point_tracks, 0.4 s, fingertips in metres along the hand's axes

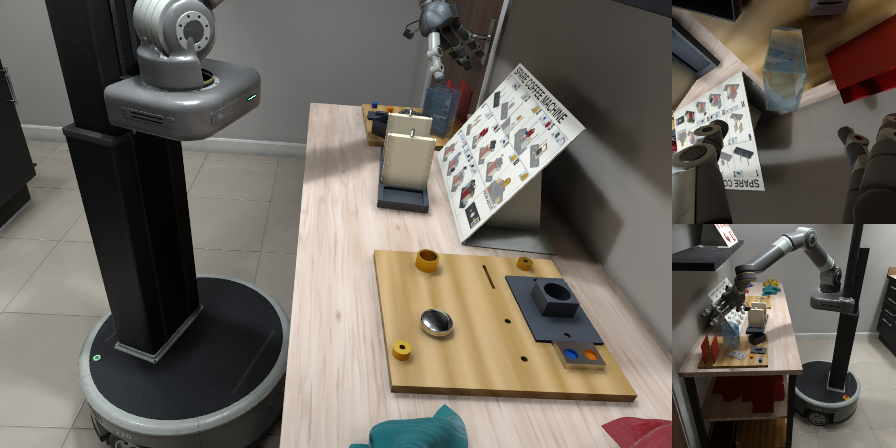R 321 -425 1270, 38 90 19, 60 -40 69, 152, tips 0 -89 176, 30 124 157, 0 87 178, -30 125 157. Base. Camera 1329, 8 -83 -55
0: (437.4, 24.7, 1.247)
1: (438.2, 73.6, 1.211)
2: (465.3, 62.6, 1.329)
3 thumb: (0.000, -0.089, 0.176)
4 index: (0.030, 0.124, 0.157)
5 middle: (0.000, 0.087, 0.178)
6 ring: (-0.030, 0.125, 0.157)
base: (0.000, 0.000, 0.000)

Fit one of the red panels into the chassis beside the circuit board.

0: (448.6, 28.7, 1.312)
1: (465.3, 75.8, 1.291)
2: (463.2, 60.1, 1.431)
